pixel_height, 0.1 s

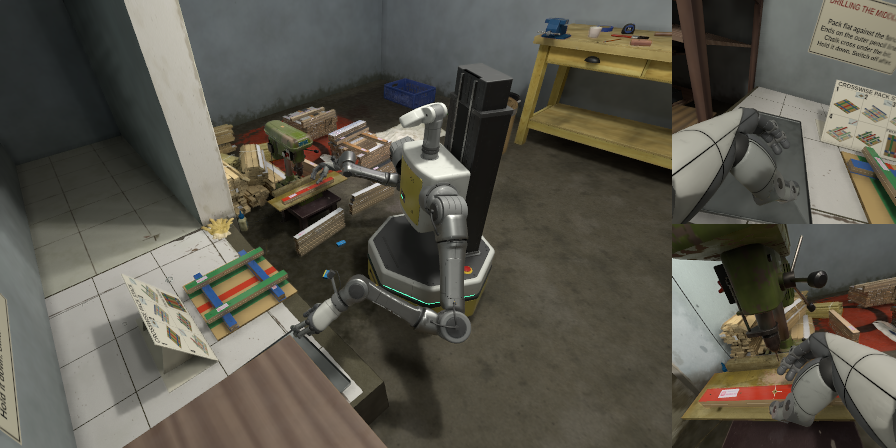R -174 1068 1808, -64 69 -34, -47 -1 88, 40, tips 14 23 134, 26 79 136, 7 78 135, -11 43 71. L -172 1001 770, -66 67 33, 45 0 89, 50, tips 13 -17 134, 25 -84 135, 7 -84 136, -11 -44 71. Base. Camera 1159, -3 61 79, 100 5 0

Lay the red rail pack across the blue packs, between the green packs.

R316178083506486492501t500499500i500500500r500500500 L300321157500500500501t500500500i500500500m500500500r500500499 B500500500
